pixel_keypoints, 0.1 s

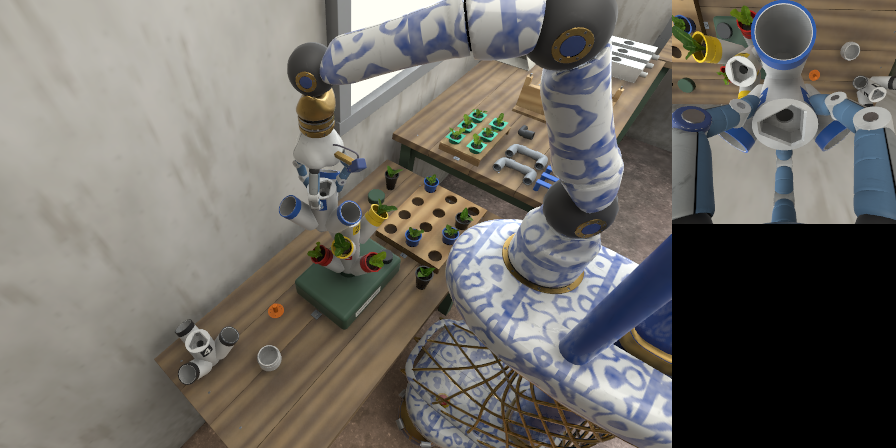R -28 -66 754, 2 64 77, -94 27 -20, 48, tips 0 -32 146, 29 17 146, -26 15 146. Base. Camera 980, -3 -64 -77

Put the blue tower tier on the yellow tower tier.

R481376500498443499472453503t500524491i471480484m528484485 B500500500
